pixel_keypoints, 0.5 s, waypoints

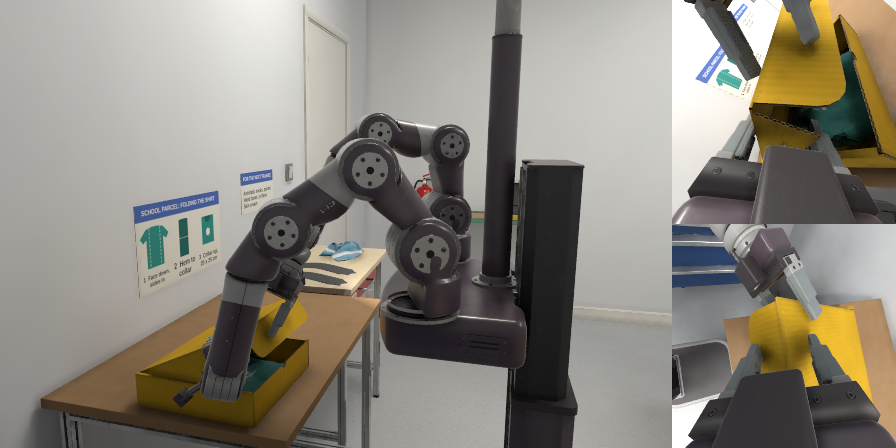R -168 214 1093, -43 87 -25, -89 -37 25, 67. L -231 271 1064, -20 6 98, 40 92 2, 69. Base. Camera 580, 0 -99 -16

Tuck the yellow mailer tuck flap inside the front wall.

R445576501437663502403637502 L388710500397719499381666500 B500500500
